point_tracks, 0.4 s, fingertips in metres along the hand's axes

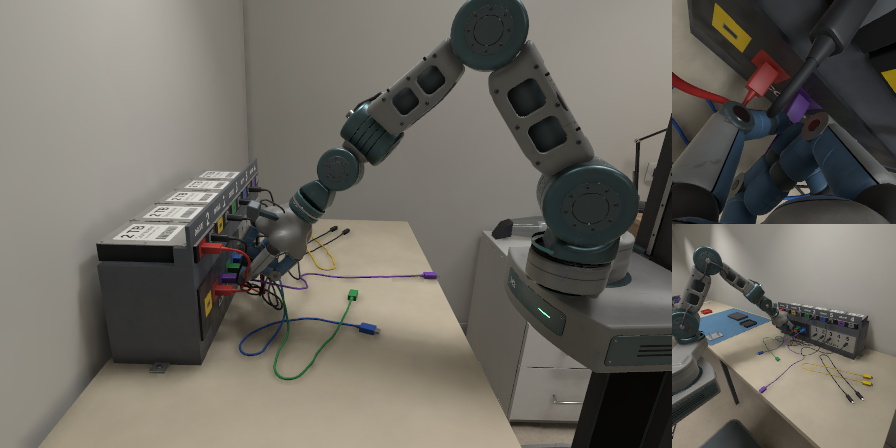R -166 92 758, -67 70 25, 1 -33 94, 0, tips 0 -6 155, -23 0 95, 0 12 156, 16 0 125. Base. Camera 434, 3 -94 -33
0: (285.7, 227.7, 0.728)
1: (242.0, 276.3, 0.749)
2: (244.3, 271.4, 0.768)
3 thumb: (0.000, -0.006, 0.155)
4 index: (-0.023, 0.000, 0.095)
5 middle: (0.000, 0.012, 0.156)
6 ring: (0.016, 0.000, 0.125)
base: (0.000, 0.000, 0.000)

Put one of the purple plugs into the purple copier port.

0: (287.9, 228.1, 0.728)
1: (243.6, 276.4, 0.749)
2: (245.9, 271.4, 0.768)
3 thumb: (0.000, 0.003, 0.150)
4 index: (-0.024, 0.000, 0.096)
5 middle: (0.000, -0.001, 0.149)
6 ring: (0.018, 0.000, 0.122)
